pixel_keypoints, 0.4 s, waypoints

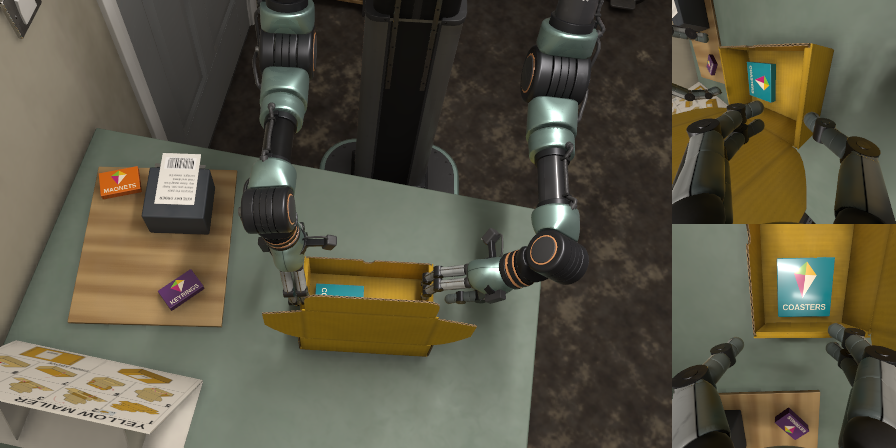R -59 83 1261, 18 44 88, -1 90 -44, 94, tips 0 -55 146, 12 56 147, -12 56 147. L 182 121 1225, -65 30 70, 76 33 56, 44, tips 0 31 146, 12 -30 147, -12 -30 147. Base. Camera 1278, 1 -44 -90

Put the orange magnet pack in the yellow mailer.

R393477515414482513414560516t500504500i500494500m500494500 L658576500616609501589593499t500500500i500500500m500500500 B500500500
